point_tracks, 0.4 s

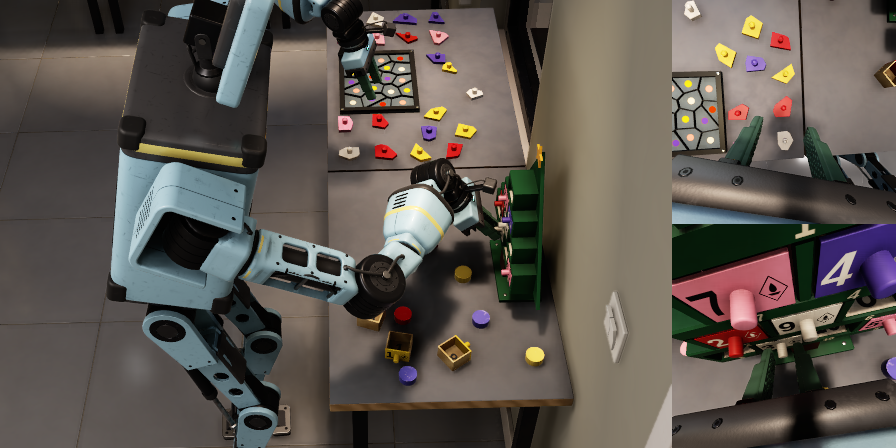R 335 10 2050, 67 49 56, 1 75 -66, 24. L 87 -318 2234, 35 69 63, -25 72 -65, 51. Base. Camera 1639, -3 -67 -74
0: (458.8, 199.4, 1.982)
1: (491.4, 220.1, 2.064)
2: (493.8, 235.6, 2.035)
10: (354.7, 43.6, 2.158)
11: (369.0, 95.1, 2.211)
12: (375.8, 76.0, 2.257)
base: (0.000, 0.000, 0.000)

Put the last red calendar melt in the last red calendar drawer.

0: (450.5, 197.9, 1.977)
1: (482.8, 218.9, 2.059)
2: (485.2, 234.4, 2.030)
10: (354.7, 43.6, 2.158)
11: (369.0, 95.2, 2.211)
12: (375.8, 76.0, 2.257)
